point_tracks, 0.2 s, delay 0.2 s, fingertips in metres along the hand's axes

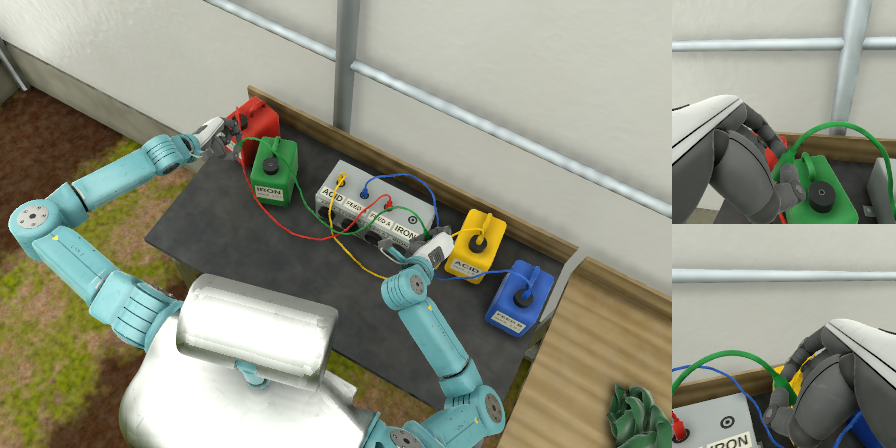R 203 24 1380, -11 -27 96, 93 -37 1, 2, tips 18 34 106, 19 58 108, 7 45 62. L -226 -185 1464, 63 31 71, -5 93 -36, 3, tips 18 -34 107, 18 -58 108, 7 -45 62. Base. Camera 2305, 3 -45 -89
0: (439.9, 250.3, 1.265)
1: (420.6, 235.4, 1.380)
2: (429.8, 231.8, 1.380)
3 thumb: (0.018, 0.034, 0.106)
4 index: (0.019, 0.058, 0.108)
5 middle: (0.007, 0.045, 0.062)
10: (200.4, 124.1, 1.379)
11: (239.6, 149.6, 1.460)
12: (240.7, 141.1, 1.469)
13 thumb: (0.018, -0.034, 0.107)
14 index: (0.018, -0.058, 0.108)
15 middle: (0.007, -0.045, 0.062)
base: (0.000, 0.000, 0.000)

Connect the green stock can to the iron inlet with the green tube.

0: (429.9, 228.6, 1.313)
1: (412.7, 202.9, 1.416)
2: (421.2, 201.2, 1.416)
3 thumb: (0.019, 0.044, 0.101)
4 index: (0.020, 0.046, 0.101)
5 middle: (0.007, 0.044, 0.063)
10: (214.2, 124.3, 1.381)
11: (261.0, 142.6, 1.443)
12: (261.0, 135.3, 1.451)
13 thumb: (0.018, -0.039, 0.105)
14 index: (0.019, -0.053, 0.106)
